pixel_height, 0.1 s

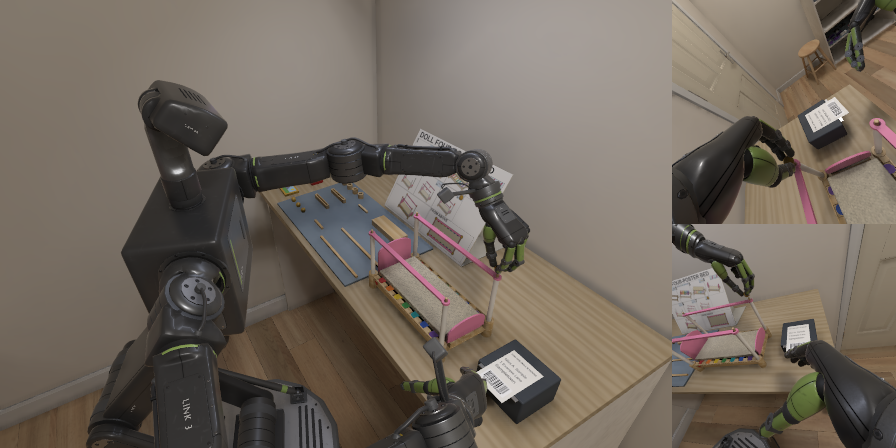R 134 659 446, -32 66 68, 94 18 28, 96, tips 15 -12 123, 21 106 124, 4 106 125, -13 107 122, -28 104 102. L 310 612 691, 2 100 -2, -55 2 84, 7, tips 15 -35 125, 24 -56 125, 6 -59 126, -10 -41 63, -21 -40 57. Base. Camera 839, -4 57 82, 100 7 0

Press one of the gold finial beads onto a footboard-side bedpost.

R436379180 L497264225499500500493t500495498i500501500m500504498r500500500l500500501 B500500500
